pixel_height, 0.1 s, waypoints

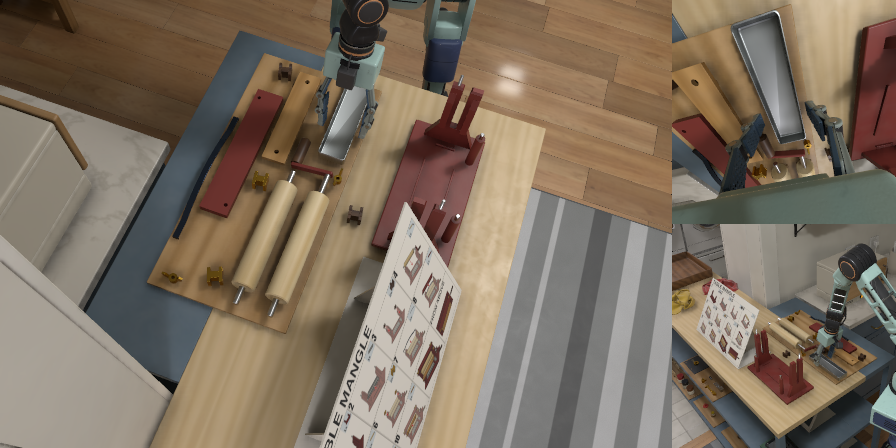R 72 1059 706, -6 98 -20, 94 -1 -33, 74. Base. Camera 1108, 5 91 41, 100 -5 0

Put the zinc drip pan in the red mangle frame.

R342122043500500500500 B499499500
